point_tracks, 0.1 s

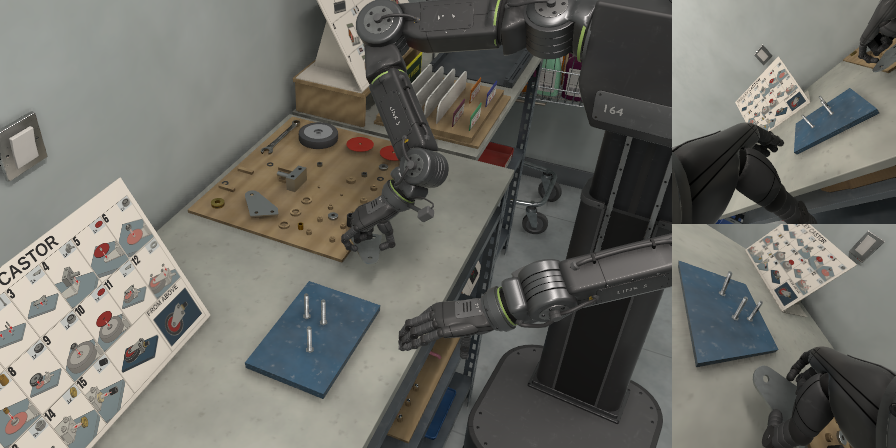R 62 52 1370, 0 79 61, -100 5 -7, 26, tips 14 13 91, 13 65 92, 5 38 53, -9 36 47, -19 36 43. L 152 186 1102, -29 74 61, 95 30 9, 81, tips 13 10 103, 18 -89 104, 3 -90 105, -11 -90 102, -24 -88 86. Base. Camera 938, 0 -79 -61
0: (369.4, 199.1, 1.297)
1: (379.2, 249.2, 1.372)
2: (355.4, 250.5, 1.369)
3: (0.014, 0.013, 0.091)
4: (0.013, 0.065, 0.092)
5: (0.005, 0.038, 0.053)
6: (-0.009, 0.036, 0.047)
7: (-0.019, 0.036, 0.043)
10: (464.7, 290.7, 1.029)
11: (464.0, 352.7, 1.106)
12: (402.9, 334.4, 1.097)
13: (0.013, 0.010, 0.103)
14: (0.018, -0.089, 0.104)
15: (0.003, -0.090, 0.105)
16: (-0.011, -0.090, 0.102)
17: (-0.024, -0.088, 0.086)
base: (0.000, 0.000, 0.000)

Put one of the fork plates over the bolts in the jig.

0: (360.6, 198.9, 1.262)
1: (367.3, 250.7, 1.336)
2: (350.6, 251.3, 1.335)
3: (0.013, 0.023, 0.089)
4: (0.014, 0.056, 0.089)
6: (-0.009, 0.035, 0.048)
7: (-0.019, 0.036, 0.042)
10: (464.8, 290.6, 1.029)
11: (464.0, 352.6, 1.107)
12: (403.0, 334.3, 1.097)
